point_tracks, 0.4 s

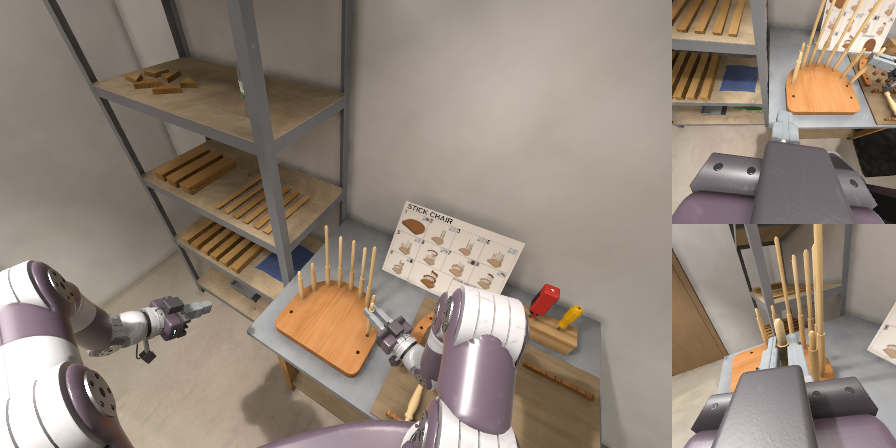R 103 257 897, -61 -55 57, 79 -42 44, 15. L -341 218 788, 53 -1 85, 75 48 -46, 0. Base. Camera 1774, 0 -73 -69
0: (399.1, 340.4, 0.829)
1: (365.3, 312.6, 0.890)
2: (373.9, 306.2, 0.905)
10: (157.4, 319.5, 0.686)
11: (206.7, 308.7, 0.784)
12: (202.5, 304.1, 0.793)
base: (0.000, 0.000, 0.000)

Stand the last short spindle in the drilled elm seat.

0: (398.4, 342.1, 0.836)
1: (366.8, 313.0, 0.900)
2: (371.7, 309.4, 0.909)
10: (157.4, 319.5, 0.686)
11: (206.7, 308.8, 0.784)
12: (202.4, 304.1, 0.793)
